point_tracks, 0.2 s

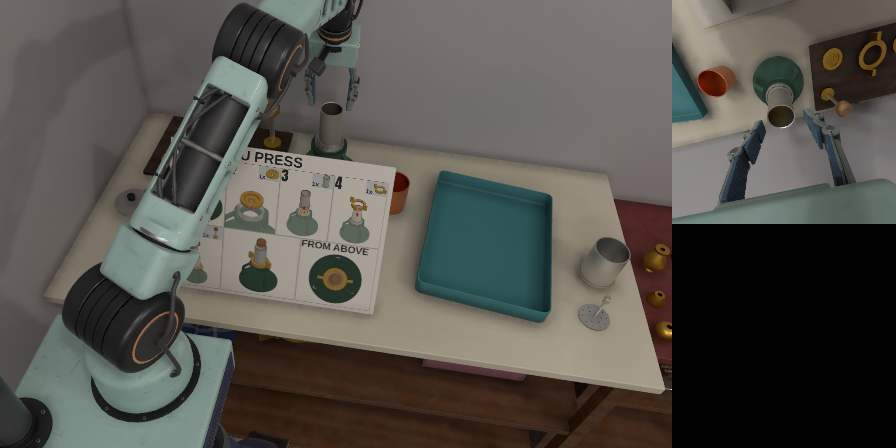R -11 -270 1219, -4 49 87, -99 -13 2, 68. Base. Camera 964, 6 -66 -75
0: (332.2, 55.4, 1.114)
1: (350.4, 99.7, 1.218)
2: (309.5, 94.5, 1.220)
base: (0.000, 0.000, 0.000)

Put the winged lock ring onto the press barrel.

0: (318.2, 45.8, 1.105)
1: (342.6, 91.7, 1.210)
2: (289.1, 87.3, 1.206)
